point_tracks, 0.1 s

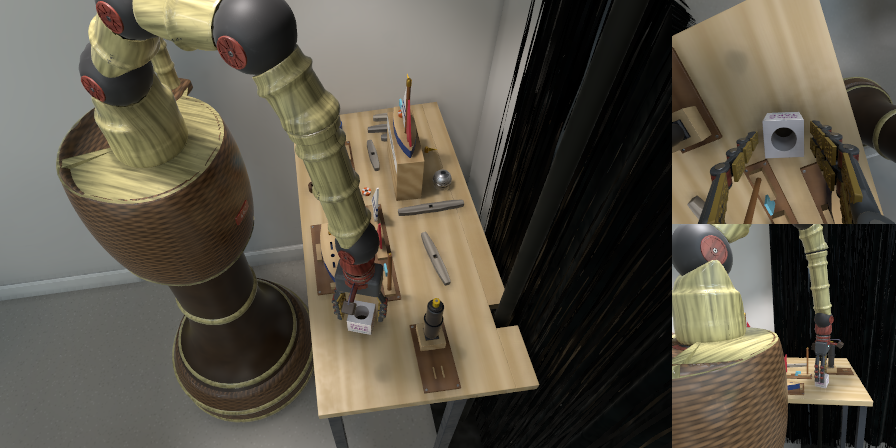R 57 199 1155, 7 60 80, -97 -15 19, 76. Camera 1098, -7 -60 -80
0: (358.7, 283.9, 1.060)
1: (381.2, 314.2, 1.146)
2: (339.6, 306.6, 1.165)

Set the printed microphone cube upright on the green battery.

0: (358.8, 288.0, 1.073)
1: (381.2, 317.7, 1.159)
2: (340.1, 310.2, 1.178)
